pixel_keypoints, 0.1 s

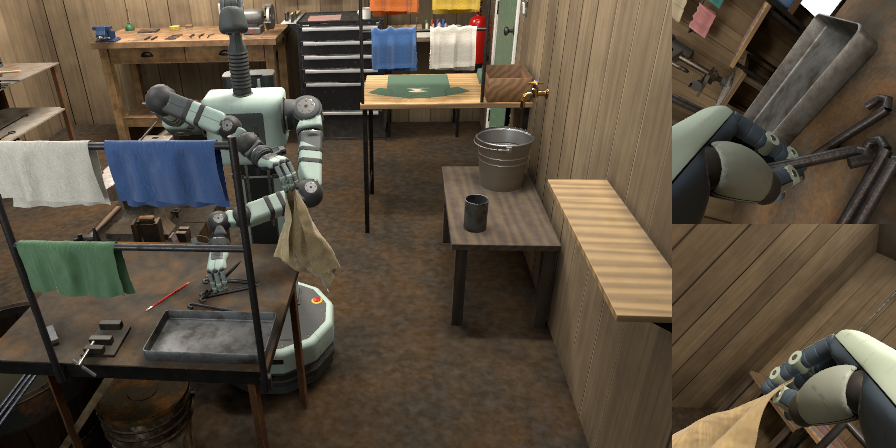R -114 -99 1543, 48 87 -5, 38 -26 -89, 0, tips 11 44 100, 19 43 105, 3 44 104, -11 41 102. L -345 190 1701, 11 96 25, -1 -25 97, 0, tips 12 -38 103, 18 -42 106, 3 -38 103, -11 -37 102. Base. Camera 1724, -4 -88 -47

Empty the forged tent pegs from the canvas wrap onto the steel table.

R435384500455445500458441500t506518489i498486492m501494497r500500500 L375537499382593502381598497t504476486i498520490m502504498r501502499 B500500500
